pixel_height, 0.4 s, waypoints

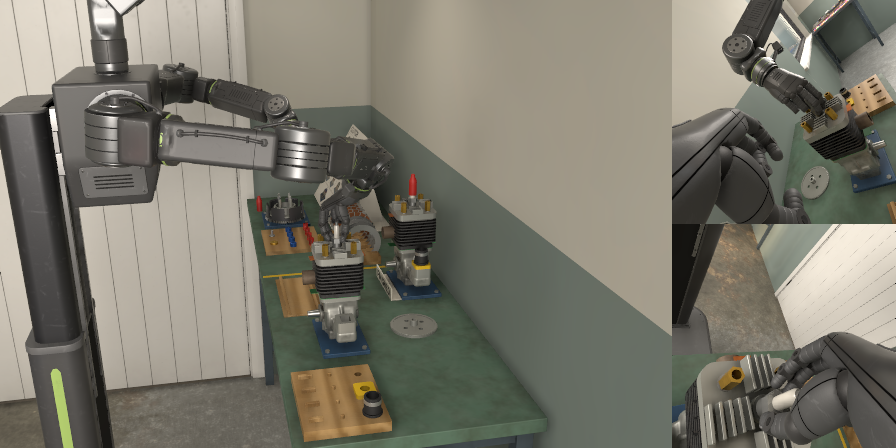R -8 537 1417, 5 100 -4, -79 6 61, 21, tips 13 23 105, 20 57 105, 5 55 106, -8 34 55, -18 33 50. L -83 462 1633, 17 95 -26, -51 31 80, 18, tips 14 -18 90, 14 -60 91, 5 -36 62, -8 -34 55, -18 -32 50. Base. Camera 776, -1 34 94, 100 2 0

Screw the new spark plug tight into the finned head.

R335236238500488500496t500500499i500493500m501498500l500500499 L304176313500500500501t500500500i500500500m500500500r500500500l501500500 B500500500
